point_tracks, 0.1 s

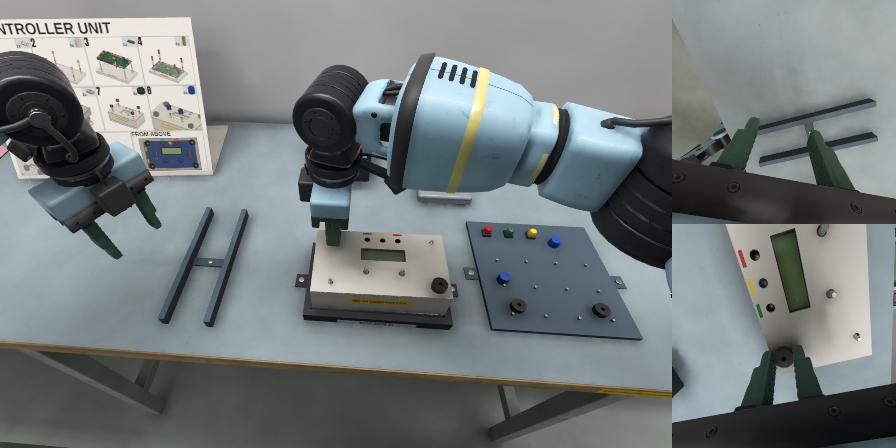R -3 11 512, 0 64 77, -9 77 -64, 20. L -294 15 477, 0 65 76, 54 -63 55, 55. Base. Head 4 50. Camera 1291, 0 -64 -77
0: (332.9, 171.3, 0.420)
1: (334.3, 220.1, 0.525)
2: (331.8, 240.5, 0.499)
10: (84.6, 168.9, 0.386)
11: (153.9, 217.2, 0.498)
12: (107.9, 251.1, 0.457)
base: (0.000, 0.000, 0.000)
head: (0.071, 0.871)

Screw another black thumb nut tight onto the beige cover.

0: (333.0, 171.9, 0.421)
1: (333.9, 216.9, 0.531)
2: (332.3, 244.9, 0.495)
10: (84.3, 169.0, 0.386)
11: (153.8, 217.2, 0.498)
12: (107.7, 251.1, 0.456)
